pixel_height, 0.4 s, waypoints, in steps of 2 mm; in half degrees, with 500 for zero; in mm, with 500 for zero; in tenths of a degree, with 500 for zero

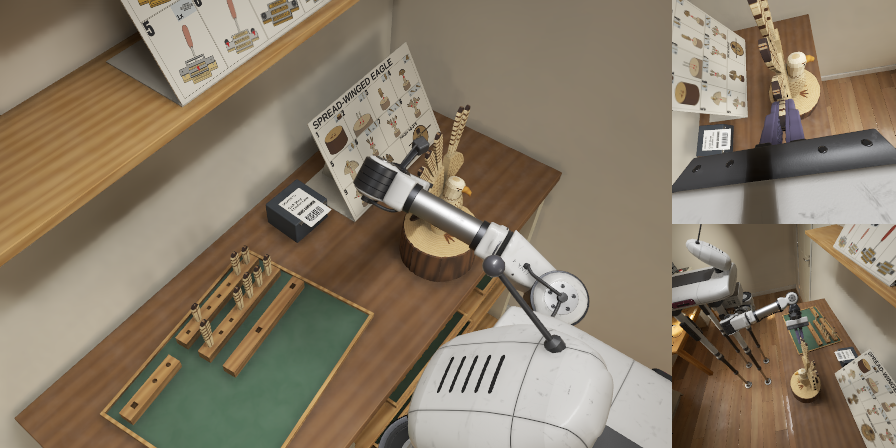R 153 1008 919, 41 71 57, 82 -2 -57, 6. Base. Camera 2209, -1 78 63, 100 1 0

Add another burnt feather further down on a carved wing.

R415185599500500500494 B500500500
